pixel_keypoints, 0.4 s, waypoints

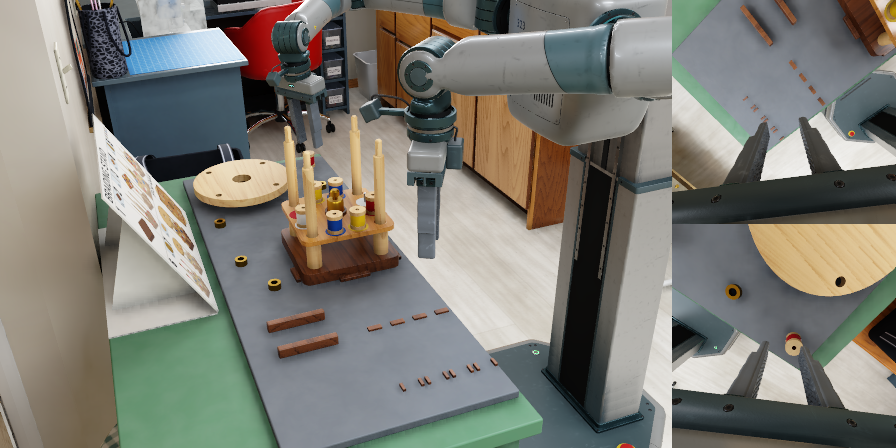R -64 -205 1755, 15 82 55, -73 -29 62, 44. L 136 24 1060, 5 88 48, 22 -48 85, 45. Base. Camera 749, -5 -88 -48

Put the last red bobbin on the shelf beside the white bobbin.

R463311512481381513463373512 L592413500 B500500500
